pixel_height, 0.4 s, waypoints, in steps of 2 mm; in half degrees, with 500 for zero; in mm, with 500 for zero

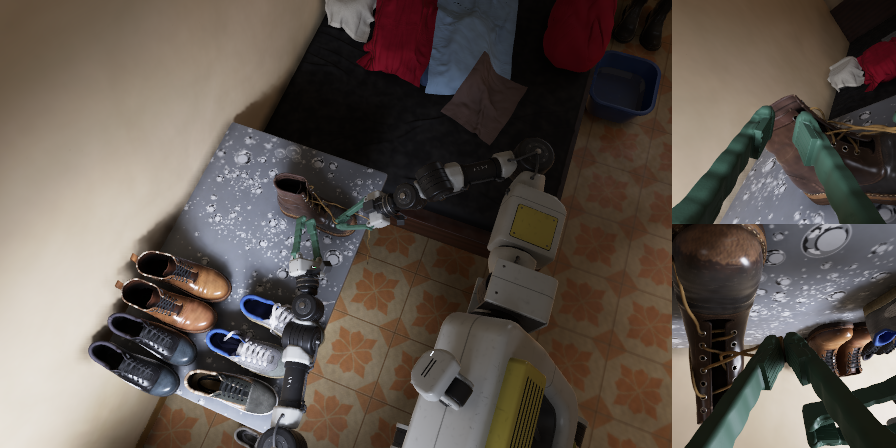R -36 1408 575, -79 61 -6, 8 0 -100, 2. L -136 1328 548, -4 -3 100, 67 74 5, 19. Camera 1540, -3 93 38, 100 4 0

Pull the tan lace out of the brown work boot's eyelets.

R342228065500501500498 L311232100496509503506
